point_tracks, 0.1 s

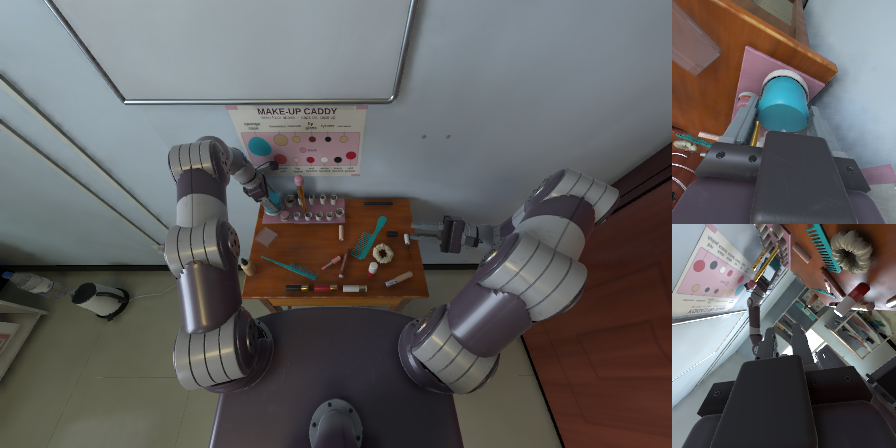R 229 19 711, -95 -10 29, 0 95 32, 23. L -237 -87 914, 29 44 85, -28 -81 52, 69. Base. Head 0 57. Camera 1543, 0 -54 -84
0: (459.6, 234.2, 0.676)
1: (414.8, 222.5, 0.704)
2: (413.3, 236.6, 0.718)
10: (252.6, 180.8, 0.812)
11: (269.5, 190.8, 0.937)
12: (273.1, 209.1, 0.891)
base: (0.000, 0.000, 0.000)
head: (0.001, 0.998)

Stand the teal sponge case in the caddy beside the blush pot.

0: (459.7, 234.3, 0.676)
1: (414.9, 222.6, 0.704)
2: (413.4, 236.7, 0.718)
10: (253.1, 181.6, 0.815)
11: (269.9, 191.7, 0.939)
12: (273.3, 209.5, 0.894)
head: (0.003, 0.997)
